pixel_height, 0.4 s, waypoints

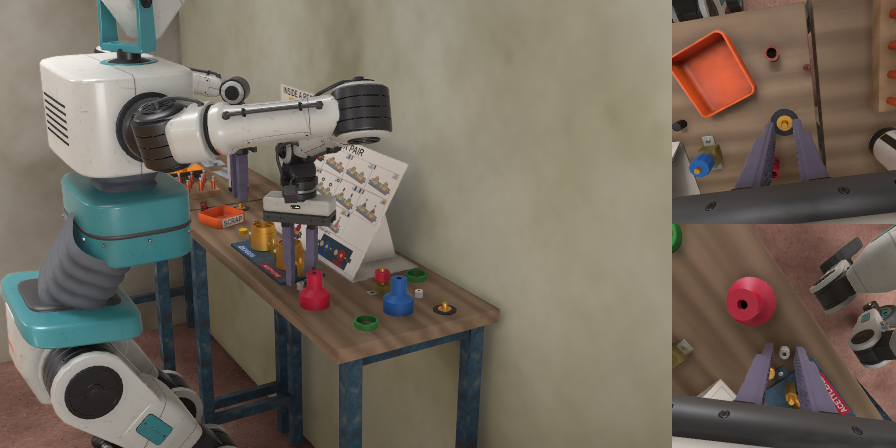R -69 608 1476, 0 100 0, -96 0 28, 29. L -240 590 1986, 0 100 1, -48 0 88, 24. Base. Camera 629, 0 32 95, 100 0 0

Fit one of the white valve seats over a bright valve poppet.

R300278021500500500481 L239193039
